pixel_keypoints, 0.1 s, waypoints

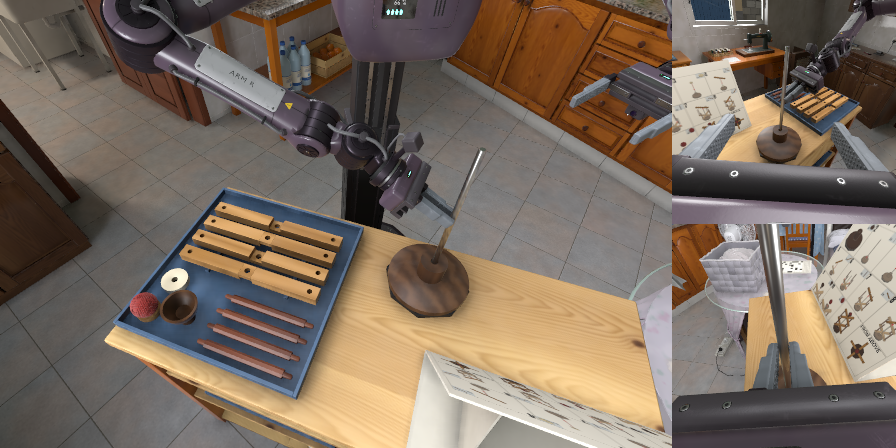R 201 -13 617, 80 58 12, -42 70 -58, 11. L 469 -185 588, -88 48 -7, -43 -70 57, 110. Base. Camera 690, 1 -64 -77

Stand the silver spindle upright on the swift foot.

R557435512609487507606499517 L823293500 B500500500
